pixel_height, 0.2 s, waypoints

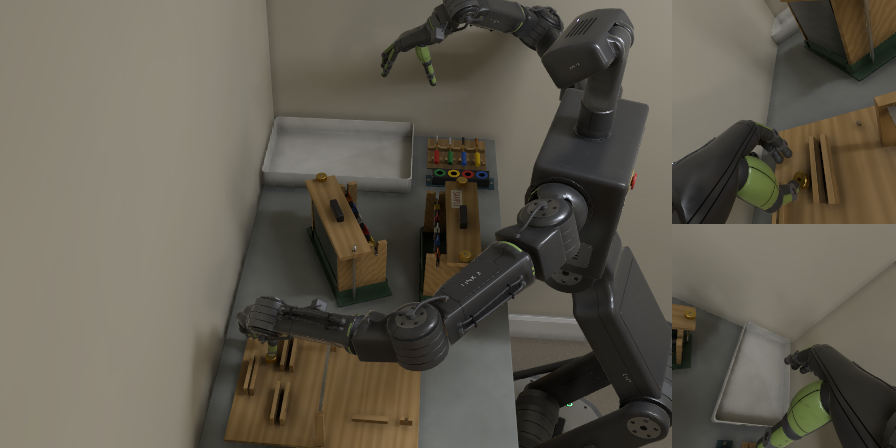R 163 1060 1699, 0 100 0, -92 0 39, 96, tips 15 -12 123, 21 106 124, 4 106 125, -13 107 122, -28 104 102. L -148 1335 1126, 0 100 0, 31 0 -95, 31, tips 15 -25 124, 24 -70 125, 6 -70 125, -10 -40 66, -21 -39 60. Base. Camera 1390, -1 67 74, 100 1 0

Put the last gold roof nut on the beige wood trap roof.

R408075330500500500500 L269345054500517500501t500501500i500500501m501500500r500500500l501500499 B500500500
